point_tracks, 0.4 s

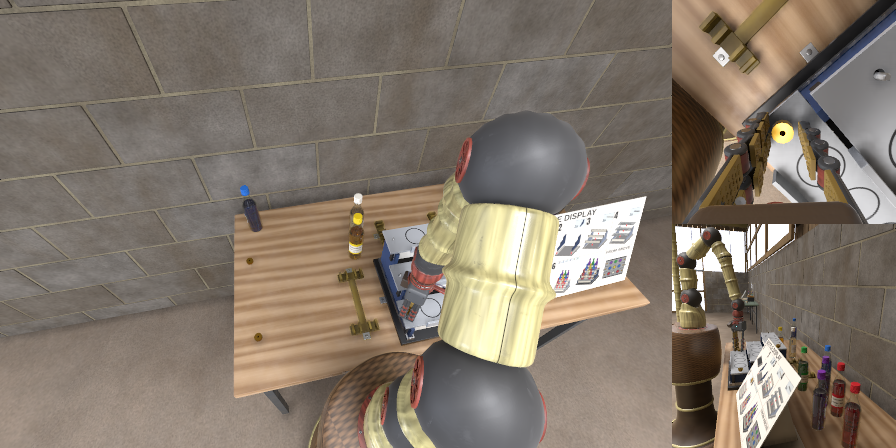R 220 253 909, 0 64 77, 46 -68 56, 33. Base. Camera 1716, 0 -63 -77
0: (416.9, 288.7, 0.816)
1: (405.6, 315.1, 0.894)
2: (411.3, 300.3, 0.924)
base: (0.000, 0.000, 0.000)

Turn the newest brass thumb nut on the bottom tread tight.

0: (416.7, 288.6, 0.817)
1: (410.0, 312.4, 0.899)
2: (406.5, 302.4, 0.919)
